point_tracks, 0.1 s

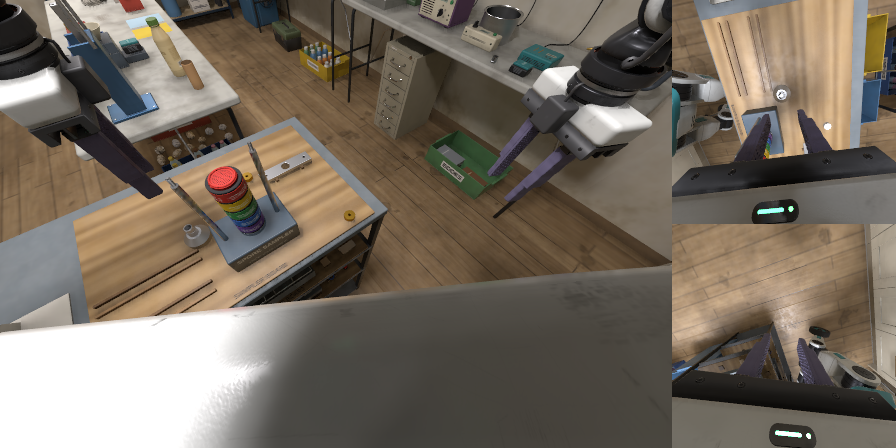R 317 -78 417, 0 50 87, 18 85 -49, 50. L -311 -76 365, 0 50 87, -58 -71 41, 51. Base. Head -6 60. Camera 485, 0 -50 -87
0: (561.4, 124.2, 0.313)
1: (495.0, 167.2, 0.434)
2: (516.0, 195.9, 0.400)
10: (68.7, 106.8, 0.261)
11: (139.8, 163.5, 0.380)
12: (149.8, 190.6, 0.351)
base: (0.000, 0.000, 0.000)
head: (-0.101, 1.051)

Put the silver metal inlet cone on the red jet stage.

0: (561.4, 124.2, 0.313)
1: (494.9, 167.1, 0.434)
2: (515.9, 195.9, 0.400)
10: (62.1, 122.4, 0.269)
11: (132.1, 173.9, 0.387)
12: (144.9, 199.6, 0.360)
